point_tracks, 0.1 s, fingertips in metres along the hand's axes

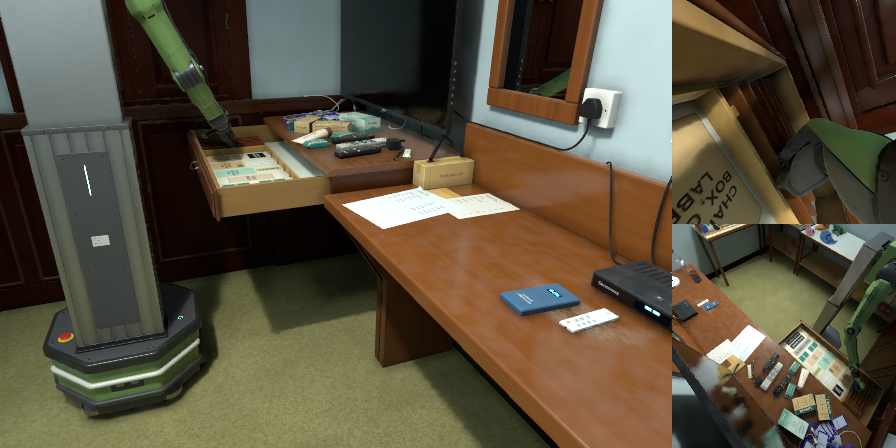R -452 -341 2077, 39 63 67, -44 -51 73, 0, tips 15 39 124, 24 53 126, 6 54 125, -10 40 64. Base. Camera 1226, 0 -92 -39
0: (216.1, 123.7, 1.996)
1: (232.1, 145.7, 2.070)
2: (230.8, 143.9, 2.084)
3 thumb: (0.015, 0.039, 0.124)
4 index: (0.024, 0.053, 0.126)
5 middle: (0.006, 0.054, 0.125)
6 ring: (-0.010, 0.040, 0.064)
base: (0.000, 0.000, 0.000)

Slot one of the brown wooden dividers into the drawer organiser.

0: (216.0, 122.4, 1.994)
1: (232.0, 144.5, 2.068)
2: (230.7, 142.7, 2.082)
3 thumb: (0.017, 0.056, 0.117)
4 index: (0.022, 0.044, 0.122)
5 middle: (0.006, 0.048, 0.122)
6 ring: (-0.010, 0.040, 0.061)
